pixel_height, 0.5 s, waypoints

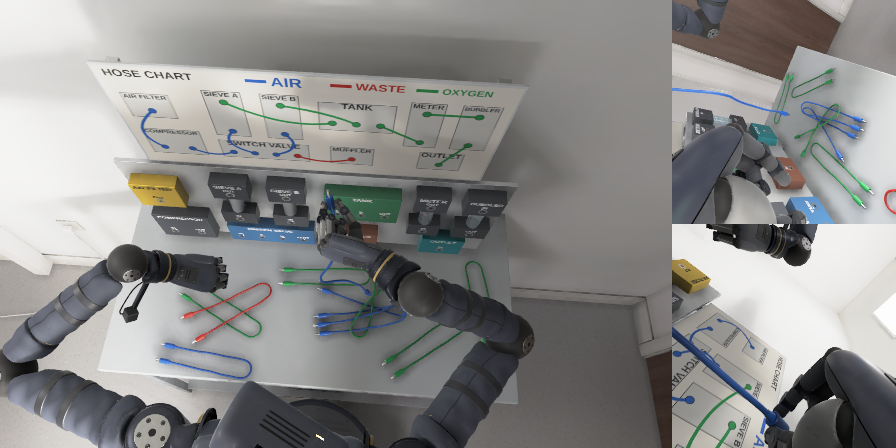R -13 794 399, -22 2 97, -97 0 -22, 2, tips 15 34 124, 16 57 126, 6 45 63, -10 43 56, -22 42 51. L -281 1070 363, 12 91 40, -95 0 30, 14, tips 15 -26 125, 15 -67 125, 6 -44 74, -10 -40 66, -21 -39 60. Base. Camera 1442, 0 91 42, 100 1 0

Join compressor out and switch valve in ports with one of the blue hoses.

R330206649500500500498t501516495i502484494m500500500r500500500l501500500 L213276372500500500499t501499499i500500500m500500499r500500500l500500500 B500500500
